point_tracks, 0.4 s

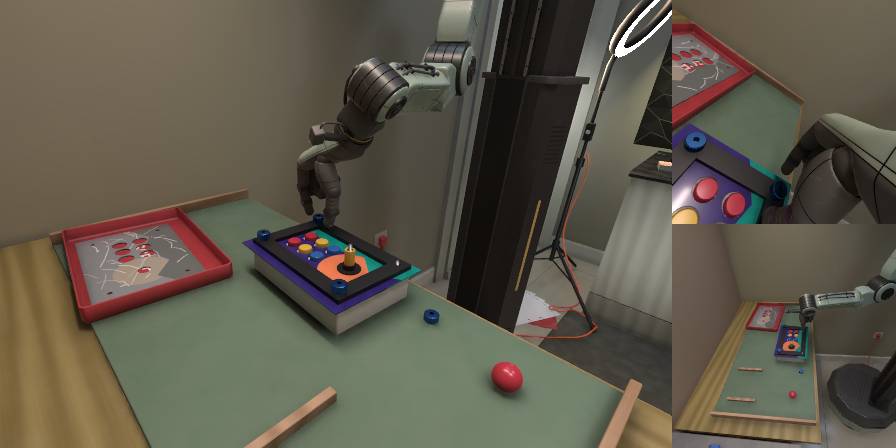R -33 -21 713, -3 91 41, -58 -35 74, 28, tips 19 23 149, 19 89 150, 8 52 87, -13 49 77. Base. Camera 1166, 3 -91 -41
0: (318.3, 149.2, 0.664)
1: (324.6, 215.9, 0.695)
2: (310.9, 207.7, 0.731)
3: (0.019, 0.023, 0.149)
4: (0.019, 0.089, 0.150)
5: (0.008, 0.052, 0.087)
6: (-0.013, 0.049, 0.077)
base: (0.000, 0.000, 0.000)

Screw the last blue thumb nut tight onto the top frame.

0: (318.3, 147.5, 0.663)
1: (324.7, 214.6, 0.694)
2: (310.8, 206.3, 0.729)
3: (0.020, 0.023, 0.149)
4: (0.019, 0.089, 0.149)
5: (0.008, 0.052, 0.090)
6: (-0.013, 0.049, 0.079)
